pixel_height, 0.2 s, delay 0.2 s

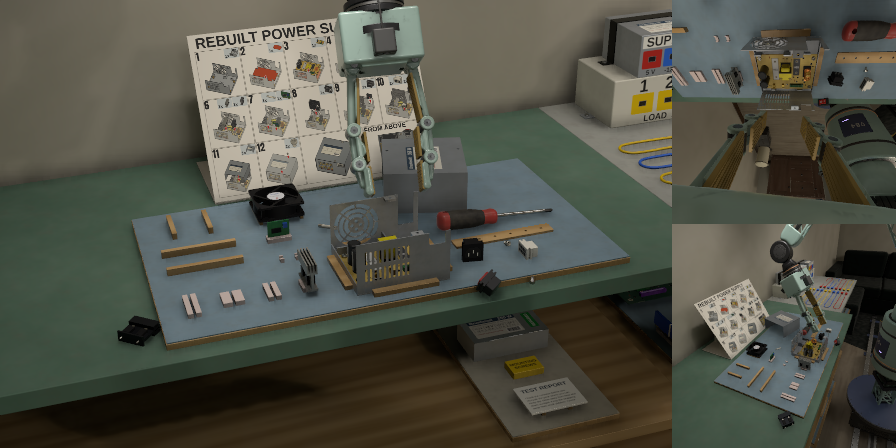R 65 642 1380, 9 83 -54, 99 -2 14, 69. Base. Camera 816, -2 46 89, 100 3 0

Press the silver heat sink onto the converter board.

R360183171517557500500 B500500500
